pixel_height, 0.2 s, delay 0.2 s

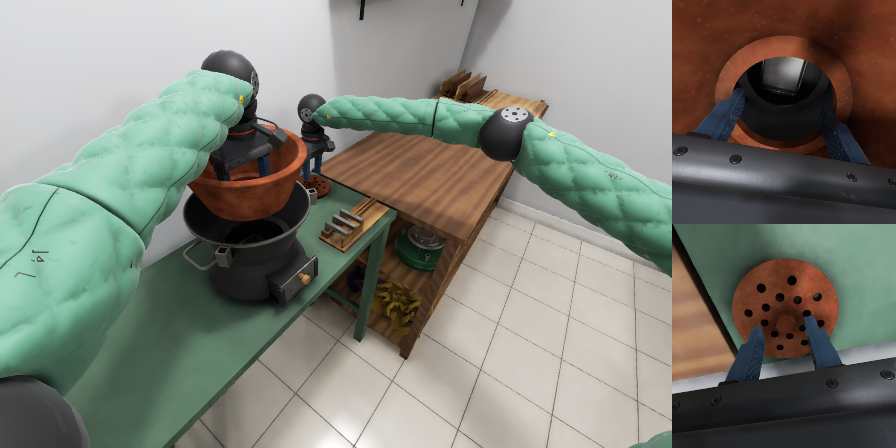R -49 531 860, -1 100 0, -61 0 -79, 44. L -160 361 511, 0 100 0, -61 0 -79, 80. Base. Camera 595, 4 66 75, 100 -6 0

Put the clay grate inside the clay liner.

R311172063 L246187238500500500515 B500500500
